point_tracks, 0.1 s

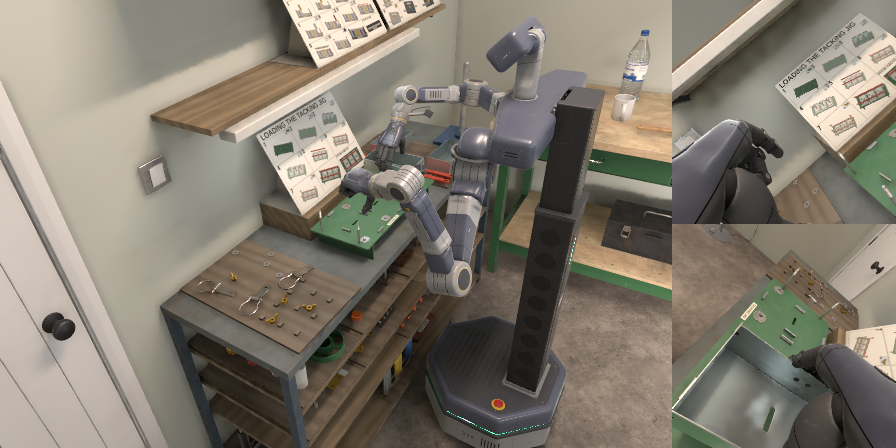R 210 -217 1816, 8 82 57, -56 51 -65, 96, tips 14 -15 122, 22 110 122, 4 100 125, -12 100 121, -28 102 104. L 49 -71 1374, -25 53 81, 61 74 -29, 51, tips 15 -2 124, 14 -92 125, 6 -44 74, -10 -40 66, -21 -39 59. Base. Camera 1038, -7 -82 -57
0: (393.5, 130.9, 1.748)
1: (401.7, 155.2, 1.854)
2: (385.9, 169.2, 1.778)
3: (0.014, -0.015, 0.122)
4: (0.022, 0.110, 0.122)
5: (0.004, 0.100, 0.125)
6: (-0.012, 0.100, 0.121)
7: (-0.028, 0.102, 0.104)
10: (366.5, 169.1, 1.277)
11: (361.5, 206.1, 1.364)
12: (345.1, 187.1, 1.385)
13: (0.015, -0.002, 0.124)
14: (0.014, -0.092, 0.125)
15: (0.006, -0.044, 0.074)
16: (-0.010, -0.040, 0.066)
17: (-0.021, -0.039, 0.059)
base: (0.000, 0.000, 0.000)

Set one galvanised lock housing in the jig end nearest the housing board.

0: (393.5, 137.5, 1.761)
1: (401.2, 161.7, 1.865)
2: (386.3, 174.9, 1.793)
3: (0.009, 0.019, 0.125)
4: (0.022, 0.085, 0.128)
5: (0.004, 0.087, 0.125)
6: (-0.012, 0.093, 0.122)
7: (-0.029, 0.099, 0.106)
10: (366.7, 168.9, 1.277)
11: (361.7, 205.9, 1.364)
12: (345.3, 186.8, 1.384)
13: (0.015, -0.001, 0.124)
